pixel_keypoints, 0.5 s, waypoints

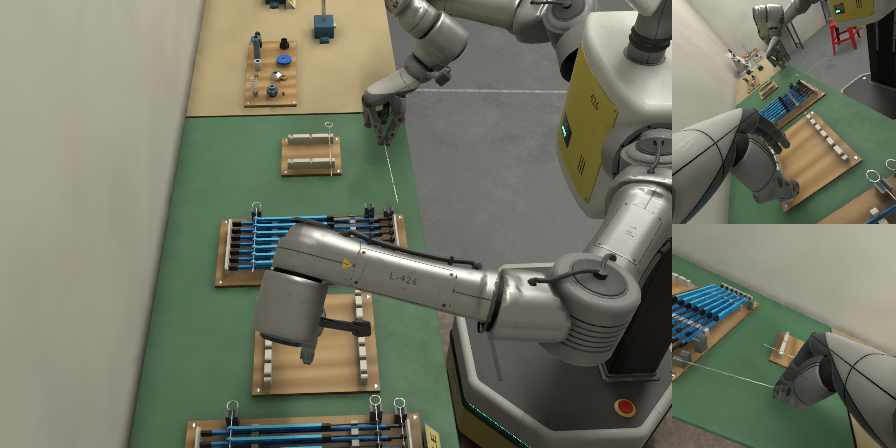R 94 -172 1497, -1 84 54, -100 -3 2, 0, tips 17 42 134, 19 51 134, 7 47 72, -11 45 63. L -37 163 1071, 0 70 72, 0 72 -70, 49, tips 13 -18 134, 25 -84 136, 7 -84 136, -11 -44 71. Base. Camera 1002, 0 -70 -71

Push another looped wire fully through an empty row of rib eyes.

R545306517548389513538388514t500506498i500499500m500500501r500500500 L471587500473698499474636501t500501500i500500500m500500500r500500500 B500500500
